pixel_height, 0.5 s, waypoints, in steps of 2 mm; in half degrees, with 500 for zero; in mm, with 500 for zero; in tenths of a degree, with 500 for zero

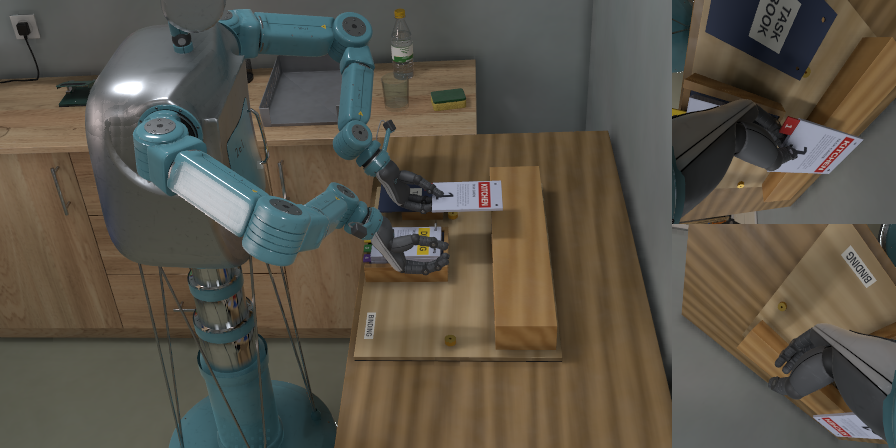R 90 1110 1434, 99 0 -11, 0 100 0, 17, tips 15 31 124, 21 63 125, 4 63 125. L 104 1156 1691, 89 8 -44, 8 -100 -3, 0, tips 16 -39 124, 22 -53 125, 8 -53 125. Base. Camera 2138, -6 58 81, 99 10 0

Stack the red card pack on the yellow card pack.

R440252514500500500499t499500500i500500500m500500500 L388212488503501508501t505463479i497524487m498513492 B500500500
